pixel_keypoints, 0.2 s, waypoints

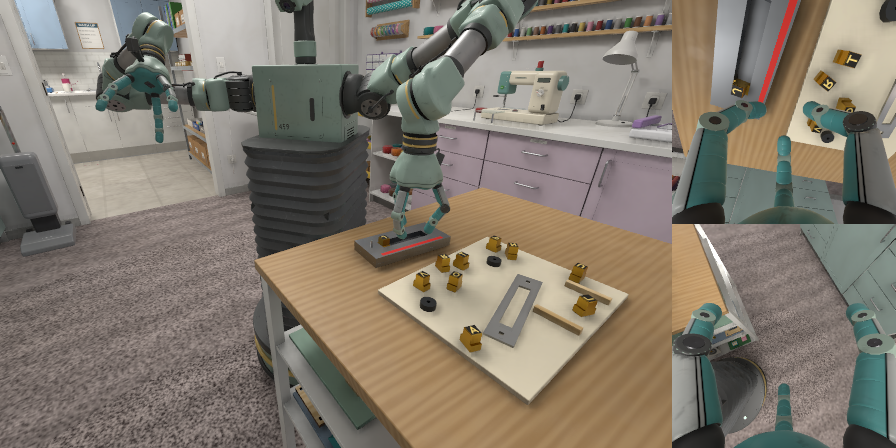R -429 -240 734, 9 95 -29, -92 19 34, 142, tips 0 -82 147, 71 41 147, -71 41 147. L 149 3 649, 1 90 44, 98 8 -17, 48, tips 0 33 147, 28 -16 147, -28 -16 147. Base. Camera 1166, -1 -90 -43

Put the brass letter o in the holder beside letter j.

R314275501337323501285355501 L598423441605511468576518422t500500500i500500500m500500500
